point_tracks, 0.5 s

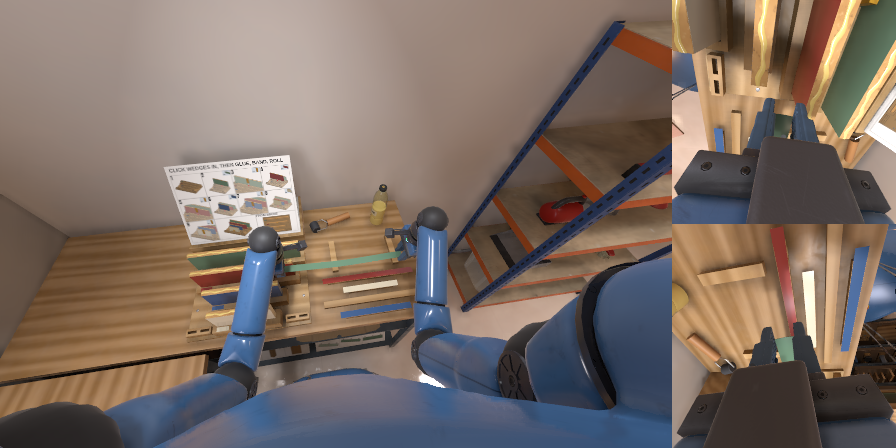R 224 101 859, -15 50 85, 15 86 -48, 23. L -184 151 825, -1 49 87, -15 -86 48, 23. Base. Camera 933, 0 -58 -81
0: (415.1, 236.6, 0.757)
1: (398.6, 246.8, 0.870)
2: (402.0, 258.2, 0.849)
10: (271.8, 255.1, 0.721)
11: (279.1, 262.7, 0.836)
12: (279.7, 275.0, 0.815)
base: (0.000, 0.000, 0.000)

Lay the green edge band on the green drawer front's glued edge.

0: (374.7, 225.0, 0.782)
1: (363.6, 236.5, 0.894)
2: (366.0, 246.8, 0.874)
10: (234.1, 242.5, 0.745)
11: (246.1, 251.7, 0.859)
12: (245.9, 262.8, 0.840)
